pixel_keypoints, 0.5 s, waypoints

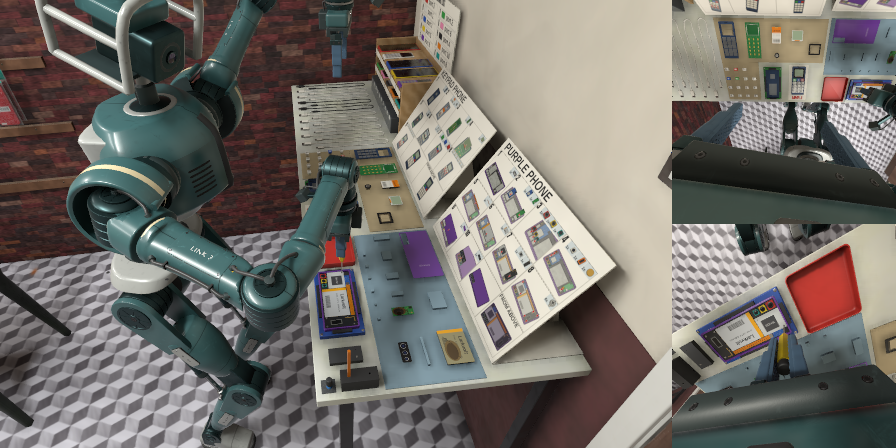R 12 56 979, 2 76 65, 12 -65 75, 13. L 10 -385 1025, 2 76 65, -11 65 -75, 110. Base. Camera 776, -2 -76 -65

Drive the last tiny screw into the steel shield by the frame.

R504477503502542509506534497 L502177501 B500500500
